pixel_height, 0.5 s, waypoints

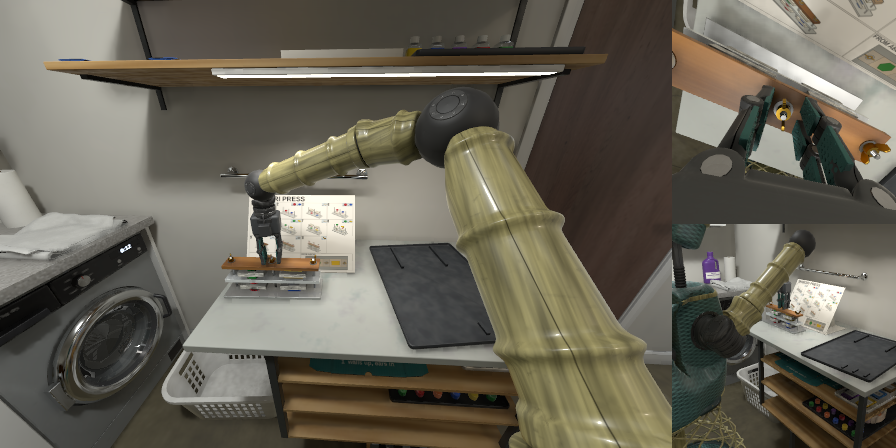R -208 399 612, 0 100 0, 99 0 13, 34. Base. Camera 539, 0 42 91, 100 0 0

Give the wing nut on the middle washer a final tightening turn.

R270255139500500500473 B500500500
